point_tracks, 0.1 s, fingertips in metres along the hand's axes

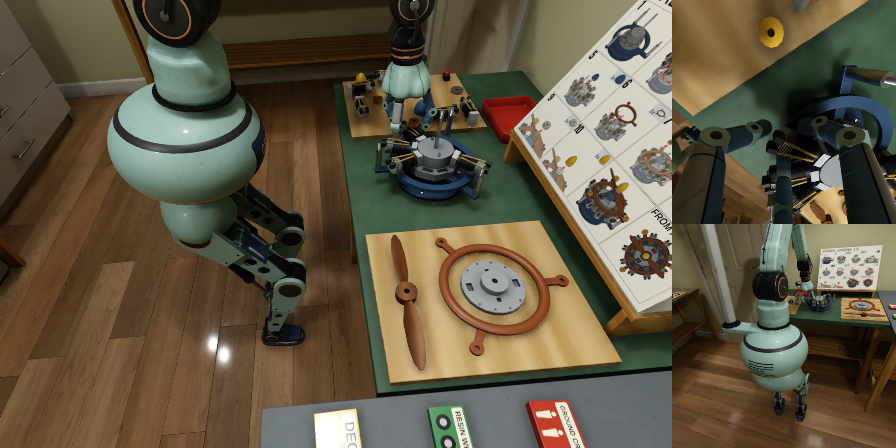R 145 -197 811, 9 73 68, 55 53 -64, 35, tips 0 -25 146, 23 13 146, -23 13 146. Base. Camera 1342, -4 -67 -74
0: (405.4, 74.2, 0.729)
1: (395.1, 125.4, 0.829)
2: (412.4, 135.3, 0.793)
3 thumb: (0.000, -0.025, 0.146)
4 index: (0.023, 0.013, 0.146)
5 middle: (-0.023, 0.013, 0.146)
base: (0.000, 0.000, 0.000)

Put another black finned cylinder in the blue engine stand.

0: (404.3, 73.2, 0.730)
1: (393.9, 124.4, 0.830)
2: (411.5, 134.4, 0.794)
3 thumb: (0.000, -0.026, 0.147)
